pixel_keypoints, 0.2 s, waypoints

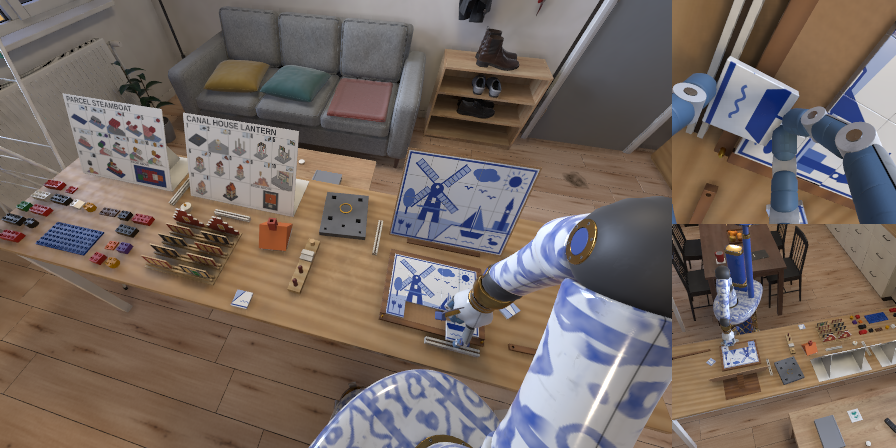R 325 259 726, 0 59 81, 26 -78 57, 33, tips 0 -59 148, 7 4 147, -6 4 146. Base. Head 45 54. Camera 789, 0 -59 -81

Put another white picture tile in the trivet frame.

R634621513615655517615634505t500505500i496497498m504497497 B500500500
